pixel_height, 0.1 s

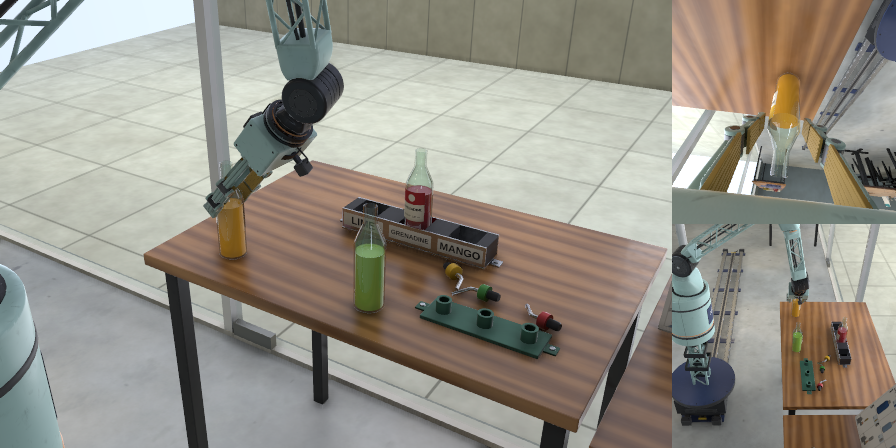R -220 617 1319, -53 76 38, -58 0 -81, 75. Base. Camera 747, 0 46 89, 100 1 0

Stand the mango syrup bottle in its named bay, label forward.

R229197129500500500473 B500500500
